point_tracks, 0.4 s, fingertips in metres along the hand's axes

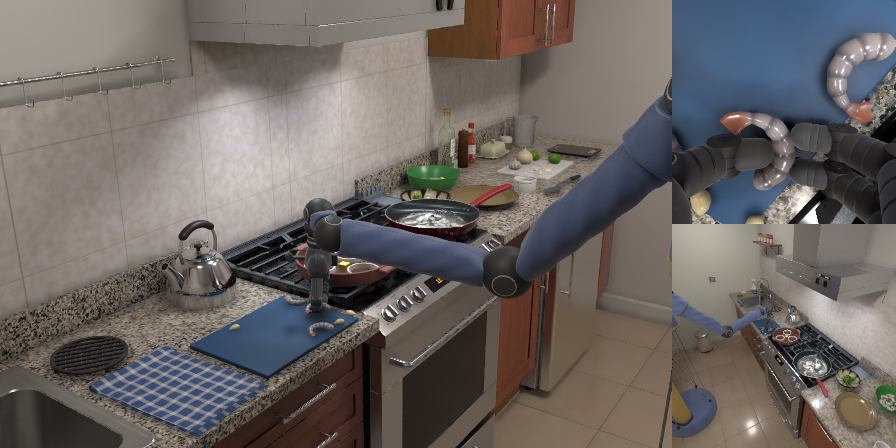R -49 219 1969, -2 94 34, 3 -34 94, 12, tips 0 -19 158, 15 14 160, -15 15 160. Base. Camera 1780, -3 -95 -32
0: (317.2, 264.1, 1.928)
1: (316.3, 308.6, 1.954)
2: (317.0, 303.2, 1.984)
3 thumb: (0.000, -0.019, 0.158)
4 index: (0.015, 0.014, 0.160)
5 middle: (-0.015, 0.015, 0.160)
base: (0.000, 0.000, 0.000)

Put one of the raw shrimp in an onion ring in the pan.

0: (322.7, 241.3, 1.920)
1: (316.2, 282.9, 1.964)
2: (316.7, 279.0, 1.982)
3 thumb: (0.000, -0.018, 0.157)
4 index: (0.015, 0.013, 0.159)
5 middle: (-0.015, 0.013, 0.159)
